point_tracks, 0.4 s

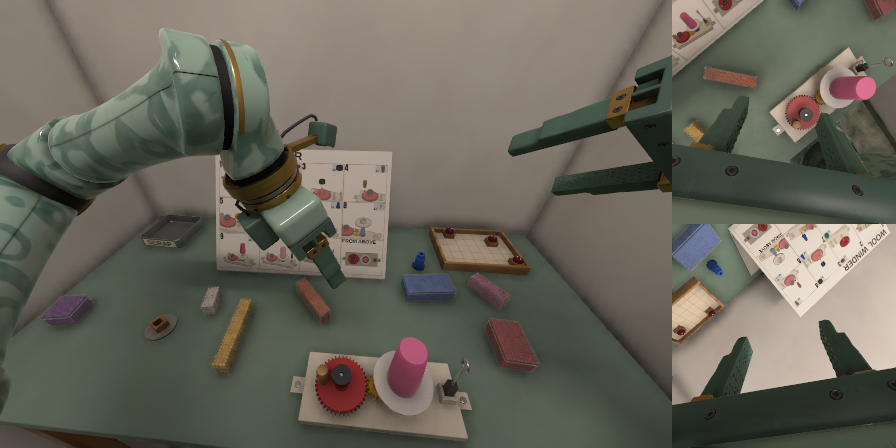R 219 -61 249, -36 1 93, -83 -46 -31, 70. L -24 47 321, 32 67 67, 56 44 -70, 70. Base. Head 20 35. Camera 451, 0 -81 -58
0: (795.8, 113.2, 0.137)
1: (570.0, 185.9, 0.263)
2: (521.2, 139.1, 0.235)
10: (272.6, 189.6, 0.241)
11: (336.3, 278.7, 0.289)
12: (301.7, 241.8, 0.353)
base: (0.000, 0.000, 0.000)
head: (0.357, 0.618)

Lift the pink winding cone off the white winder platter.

0: (672.8, 211.8, 0.147)
1: (530.1, 258.6, 0.267)
2: (462.0, 235.4, 0.249)
10: (273.4, 180.7, 0.251)
11: (329.9, 267.4, 0.306)
12: (292.6, 234.4, 0.363)
base: (0.000, 0.000, -0.001)
head: (0.355, 0.619)
